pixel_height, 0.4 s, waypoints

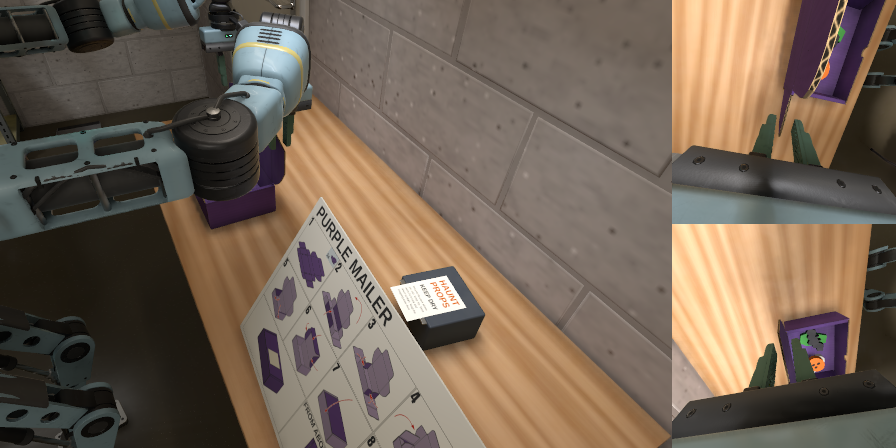R -88 464 757, -5 100 3, -86 -3 -50, 22. L -234 464 1029, 3 99 -12, -88 -3 -47, 23. Base. Camera 677, 4 67 74, 100 -6 0

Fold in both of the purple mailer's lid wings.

R279148194500500500478 L231086194500500500477 B500500500
